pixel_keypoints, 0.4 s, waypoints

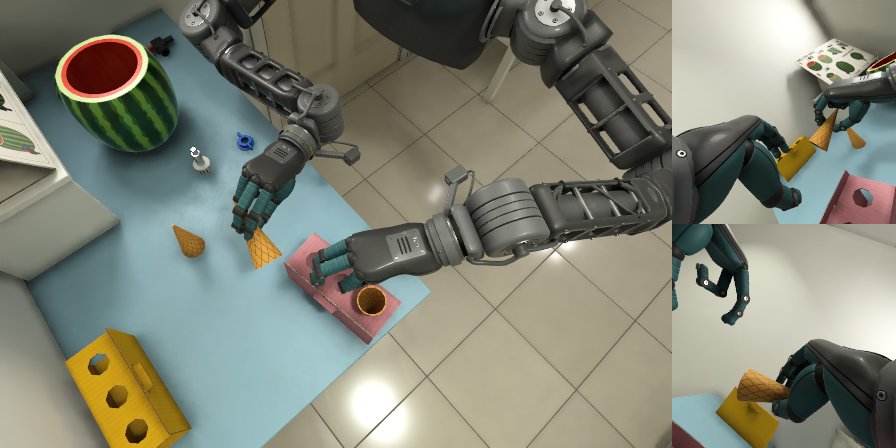R -130 4 597, -46 85 27, -28 14 -95, 20, tips 15 29 124, 24 66 125, 6 63 125, -10 43 55. L 9 67 539, -49 45 75, 84 1 54, 54, tips 15 -12 124, 24 -81 125, 7 -82 125, -10 -40 66. Base. Camera 745, 1 -40 -92

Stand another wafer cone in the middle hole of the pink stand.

R463420515439531466430531490t501509498i499494498m500498499r500500500 L545565476507570495461588478t500500500i500499500m500500500r500500500
